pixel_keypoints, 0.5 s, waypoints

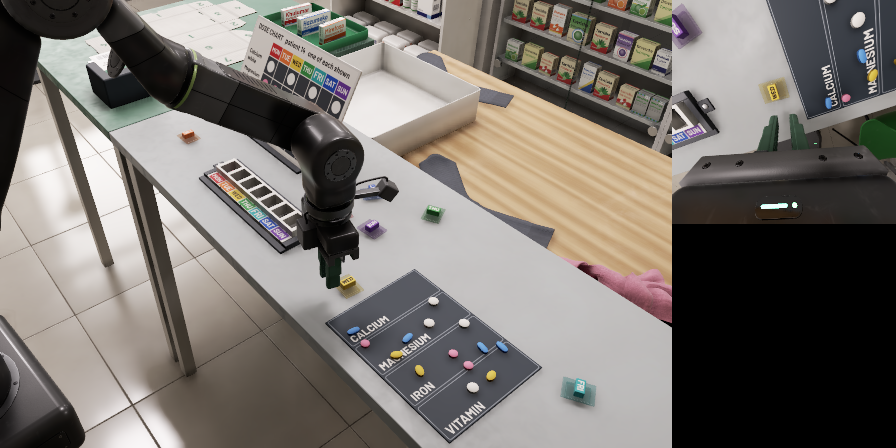R -10 78 958, 0 77 64, 38 59 -71, 16. Base. Camera 729, -1 -77 -64

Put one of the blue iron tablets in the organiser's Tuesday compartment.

R521537447513618450527640452
